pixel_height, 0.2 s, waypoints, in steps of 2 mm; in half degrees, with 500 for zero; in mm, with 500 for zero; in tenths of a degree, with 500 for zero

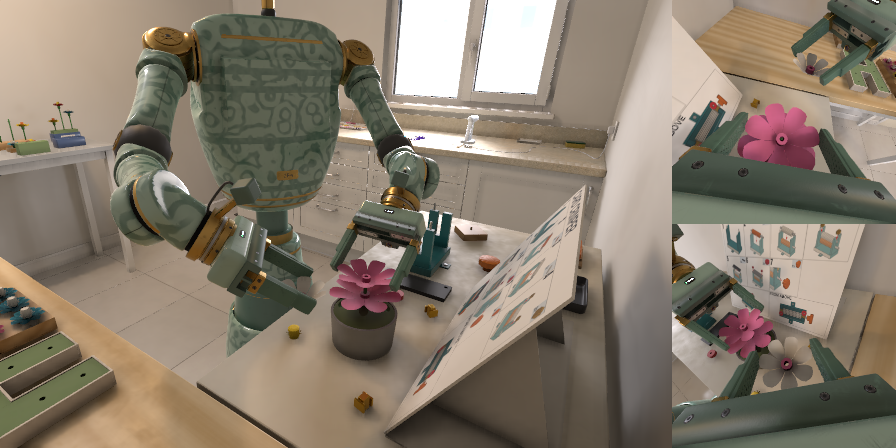R -37 269 437, 83 55 9, 11 1 -99, 70. L 54 295 527, -45 58 -68, -84 0 55, 96. Base. Camera 1281, 1 38 93, 100 -2 0

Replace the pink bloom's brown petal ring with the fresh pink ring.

R303285506500500500499 L364272492500500500499 B500500500
